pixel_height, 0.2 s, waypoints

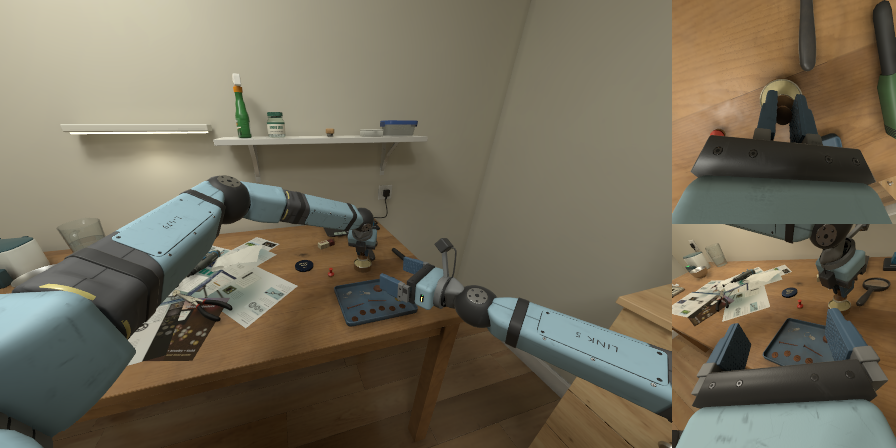R 151 332 454, -69 9 72, 72 0 70, 94. L 103 431 734, 12 90 42, 96 0 -27, 19. Camera 509, 0 40 91, 100 0 0

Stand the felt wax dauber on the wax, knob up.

R396272176500500500500 L362254056500500500481
